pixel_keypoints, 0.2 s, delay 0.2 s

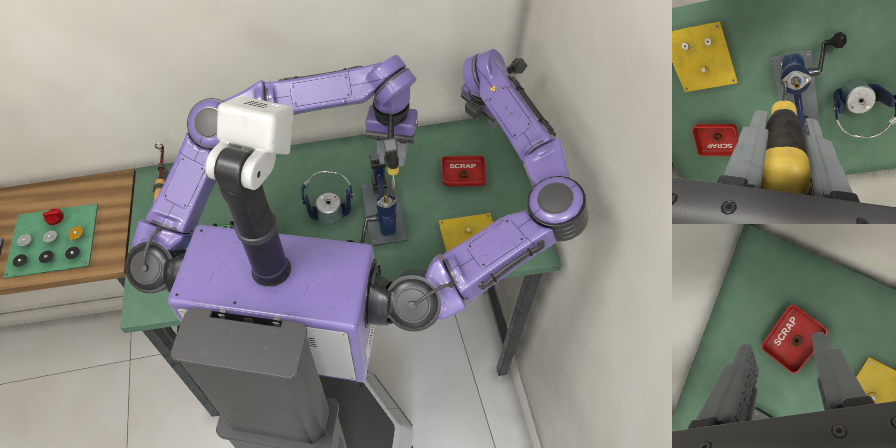R 342 -249 1427, 22 25 94, 68 65 -33, 48. L 118 -141 1294, 10 57 82, -96 -15 22, 29. Base. Camera 1281, -9 -57 -82

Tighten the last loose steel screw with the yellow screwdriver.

R647303500 L554335498552400492559392505 B500500500
